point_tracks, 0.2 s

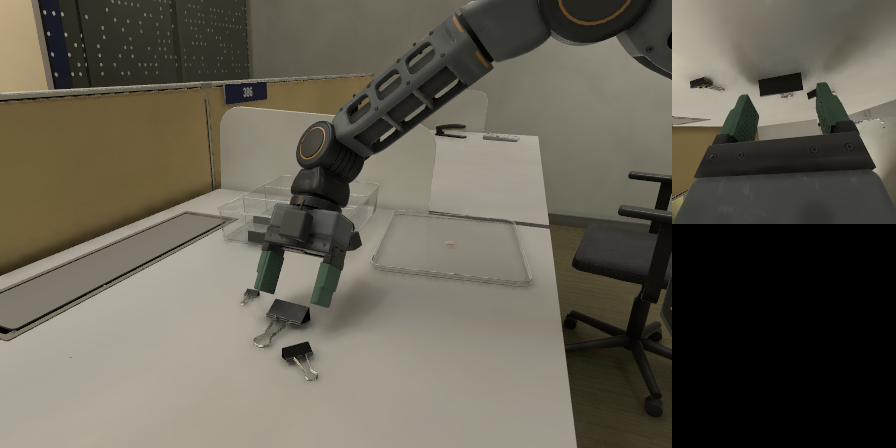R -54 84 586, -25 95 -20, 89 15 -43, 72. Camera 312, 1 -94 -33
0: (316.8, 200.4, 0.611)
1: (262.7, 281.3, 0.606)
2: (324.3, 296.2, 0.567)

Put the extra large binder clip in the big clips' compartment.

0: (313.1, 211.8, 0.608)
1: (271.2, 296.2, 0.595)
2: (306.0, 305.3, 0.573)
